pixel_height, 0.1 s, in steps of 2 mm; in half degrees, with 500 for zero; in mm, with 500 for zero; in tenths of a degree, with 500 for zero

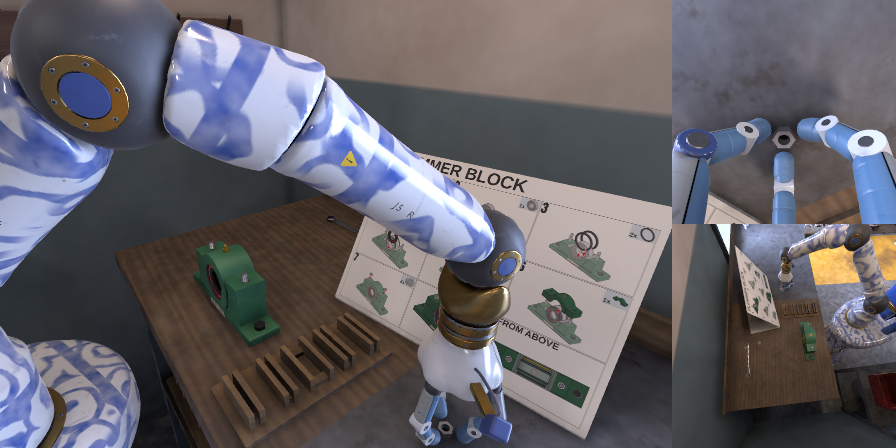R 140 427 318, -1 100 0, -89 -1 45, 27, tips 0 -21 146, 18 11 147, -19 11 147. Base. Camera 1292, 0 43 90, 100 -1 0

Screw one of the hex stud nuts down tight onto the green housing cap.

R445424431500500500491t500505500i496497500m504498500
